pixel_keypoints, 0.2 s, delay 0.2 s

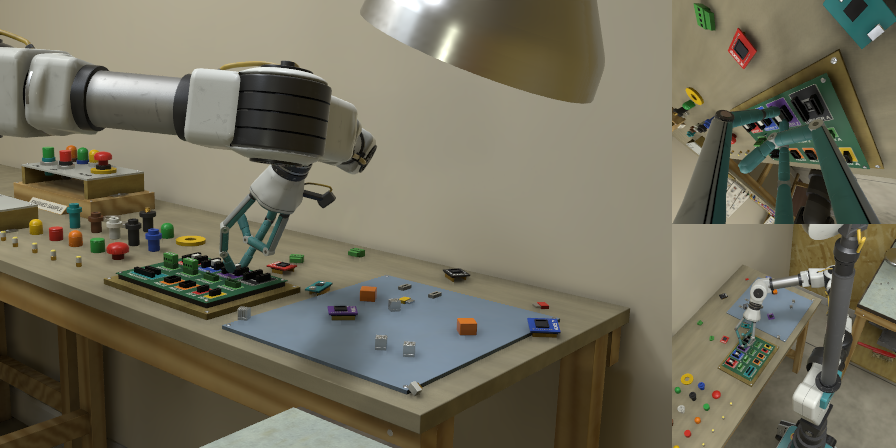R -156 71 1462, -41 75 51, -30 42 -86, 34, tips 0 -13 199, -38 -22 123, -11 7 201. Base. Camera 418, 2 -98 -22

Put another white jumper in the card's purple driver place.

R431481500412551502397576498t500495499i500500500m495503500 B500500500
